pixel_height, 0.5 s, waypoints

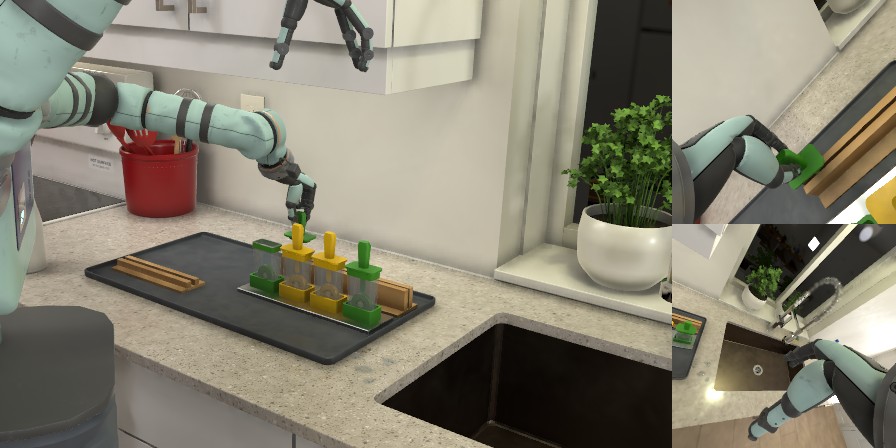R -17 100 963, 0 100 0, 97 0 26, 81, tips 13 -10 103, 18 89 104, 3 90 105. L -55 445 1457, 0 100 0, -60 0 -80, 3, tips 13 -26 104, 14 -46 105, 5 -36 56. Base. Camera 563, 1 29 96, 100 -2 0

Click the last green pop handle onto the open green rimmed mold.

R318060463500500500500 L275197175500498500497t501491498i501509497m500499498 B500500500
